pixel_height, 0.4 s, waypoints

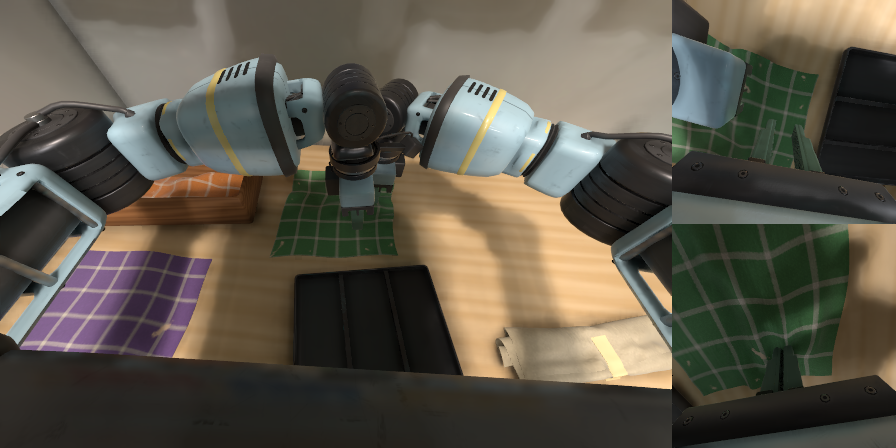R 88 415 369, 0 100 0, 8 0 100, 2. L 39 356 266, 10 100 -2, 0 -2 -100, 24. Base. Head 3 55. Camera 429, 0 82 57, 100 0 0

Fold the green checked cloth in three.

R373196009500500500503 L332198070501504504505 B500500500 E500500
